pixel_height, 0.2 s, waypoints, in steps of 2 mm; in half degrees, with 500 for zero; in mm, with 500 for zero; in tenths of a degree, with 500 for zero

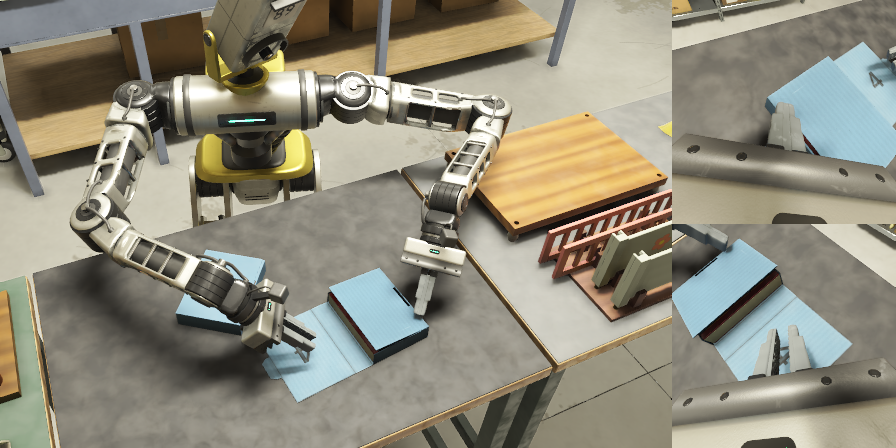R -34 948 666, 73 68 -3, -3 0 -100, 12. L 172 956 745, -24 65 -72, -96 -3 29, 0. Base. Camera 1804, 1 70 71, 100 -2 0

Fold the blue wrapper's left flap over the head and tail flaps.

R299354425499518502488 L418312417505499497500 B500500500
